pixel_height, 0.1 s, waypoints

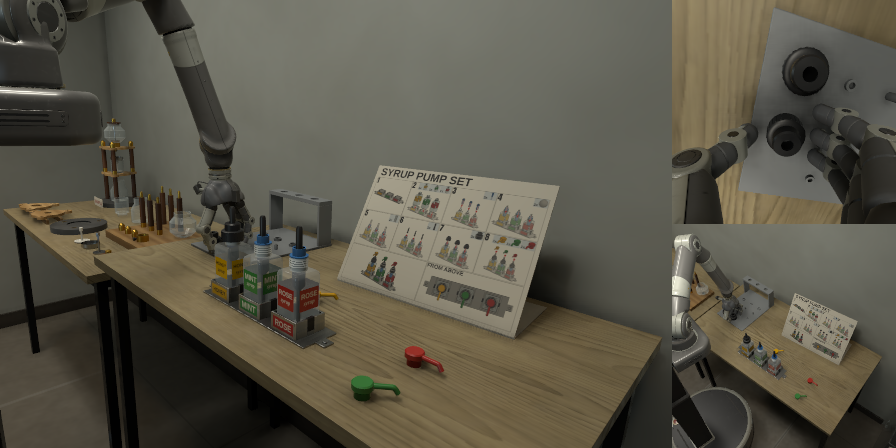R -296 346 1200, 3 100 5, 58 -6 82, 61, tips 0 -43 176, 30 41 178, 0 42 178, -30 42 178. Base. Camera 381, 1 23 97, 100 -3 0

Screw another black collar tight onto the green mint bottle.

R224240035500500500482t500512500i500488500m500488500r500488500 B500500500
